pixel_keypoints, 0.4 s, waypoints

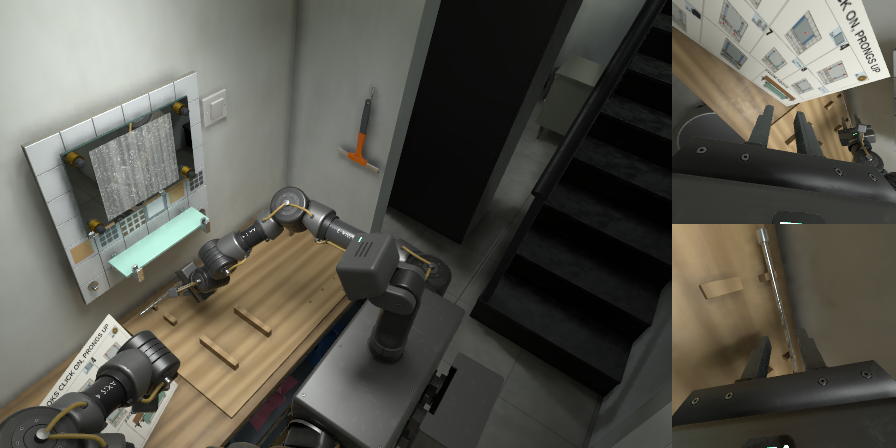R -462 187 1491, -62 22 76, -53 -82 -20, 38. L -417 355 1069, -39 39 83, -9 -92 39, 30. Base. Camera 1315, 12 -70 -70

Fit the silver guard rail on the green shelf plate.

R354587533342602530335586532 L311733500 B500500500
